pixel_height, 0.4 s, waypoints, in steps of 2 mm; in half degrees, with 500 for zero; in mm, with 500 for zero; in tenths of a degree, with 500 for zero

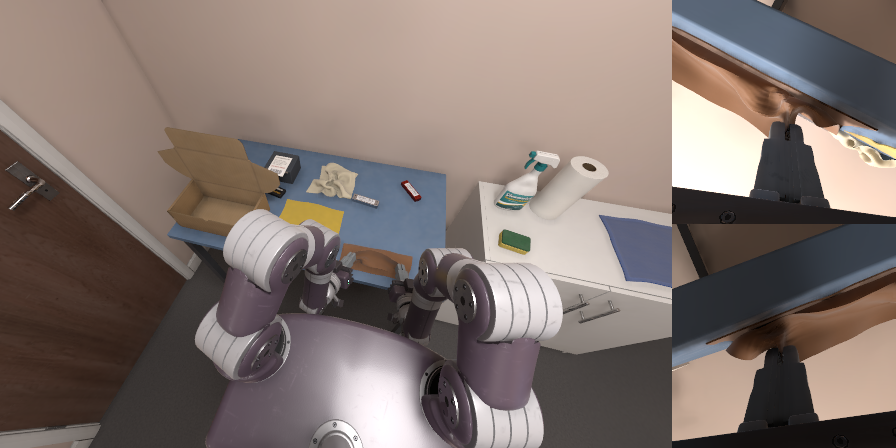R 214 793 360, 2 31 95, -97 -21 9, 2. L 53 792 404, 52 31 80, -84 32 43, 2. Base. Camera 1633, 0 82 57, 100 0 0

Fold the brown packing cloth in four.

R399268420500500500501 L350256420500500500498
